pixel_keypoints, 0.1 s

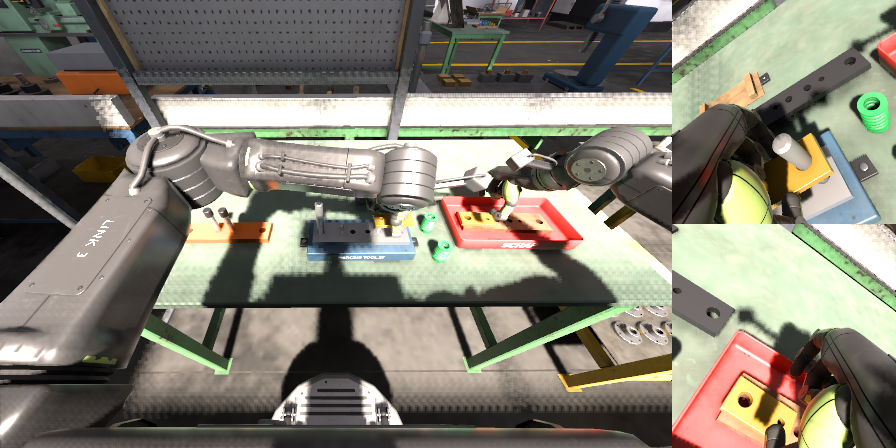R 358 -43 537, -9 67 73, 2 -74 68, 31, tips 16 15 107, 16 79 108, 6 44 74, -10 40 66, -22 39 59. L 121 -6 489, 11 66 75, 2 75 -66, 22, tips 18 -21 107, 17 -71 108, 6 -45 63, -10 -43 56, -22 -42 51. Base. Head 0 48. Camera 436, 0 -67 -74

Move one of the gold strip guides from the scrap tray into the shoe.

R682407500653485495642460504t500500500i500500500m500500500r500500500l500500500 L558432510555503519552490498t500491497i501509496m500500500r500500500l501500500 B500500500 E500499
